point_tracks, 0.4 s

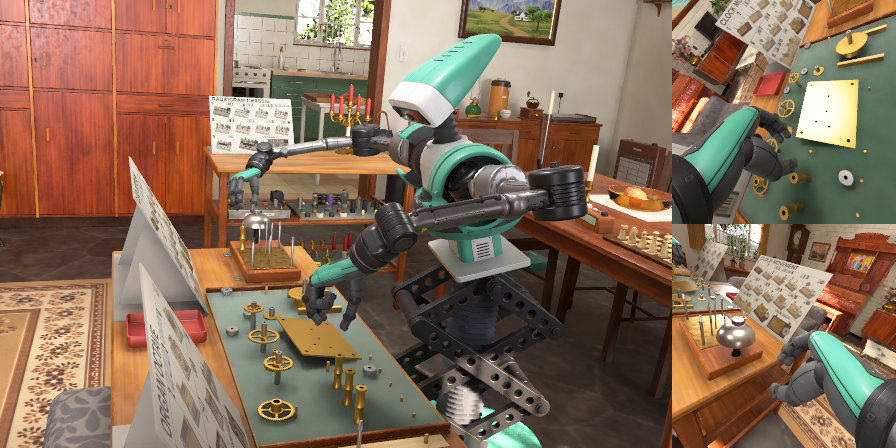R -265 -51 1921, 6 97 -25, -61 -17 -78, 36, tips 15 21 124, 24 72 125, 7 72 126, -10 41 66, -21 40 59. L -6 168 1153, -9 96 27, 88 20 -43, 32, tips 15 -24 125, 24 -70 125, 6 -70 125, -10 -40 66, -22 -39 59. Base. Camera 595, 8 -96 -27
0: (244.1, 167.1, 1.951)
1: (251.7, 207.4, 1.943)
2: (238.1, 203.8, 1.899)
3: (0.015, 0.021, 0.124)
4: (0.024, 0.072, 0.125)
5: (0.007, 0.072, 0.126)
6: (-0.010, 0.041, 0.066)
7: (-0.021, 0.040, 0.059)
10: (337.4, 254.0, 1.120)
11: (344.4, 322.3, 1.142)
12: (318.8, 314.5, 1.164)
13: (0.015, -0.024, 0.125)
14: (0.024, -0.070, 0.125)
15: (0.006, -0.070, 0.125)
16: (-0.010, -0.040, 0.066)
17: (-0.022, -0.039, 0.059)
base: (0.000, 0.000, 0.000)

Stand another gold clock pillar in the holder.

0: (244.0, 167.1, 1.951)
1: (251.6, 207.4, 1.943)
2: (238.0, 203.8, 1.900)
7: (-0.022, 0.040, 0.059)
10: (344.5, 277.3, 1.090)
11: (352.2, 346.7, 1.112)
12: (326.1, 338.6, 1.134)
17: (-0.021, -0.039, 0.059)
